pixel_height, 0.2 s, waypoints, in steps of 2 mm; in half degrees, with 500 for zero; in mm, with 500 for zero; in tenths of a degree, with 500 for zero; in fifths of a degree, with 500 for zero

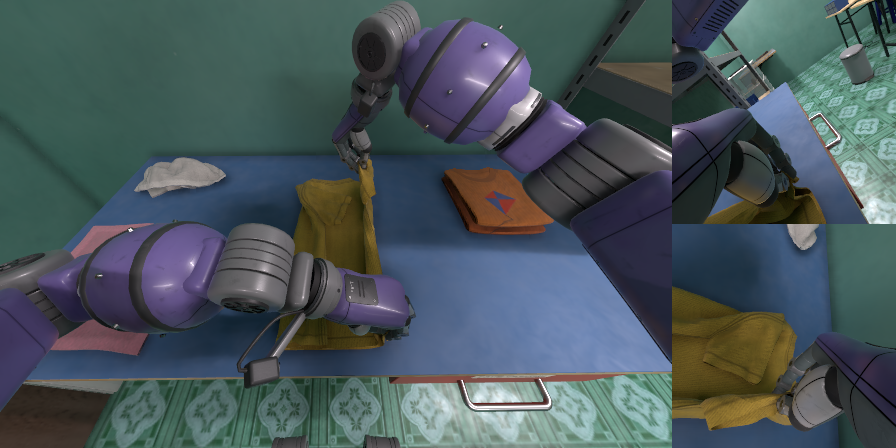R 59 280 415, 42 91 0, -77 36 53, 0, tips 14 50 120, 23 58 125, 3 57 124, -13 52 122. L 71 356 102, 24 97 1, -97 24 -4, 0, tips 12 -49 120, 22 -55 125, 3 -59 126, -13 -52 122. Base. Head 0 49. Camera 1180, 0 75 66, 100 0 0

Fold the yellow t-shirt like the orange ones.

R351166448500500494500t506526483i496477489m501489495r500501500 L379329412500500496500t509472482i498522489m501515493r500500500 B501500500
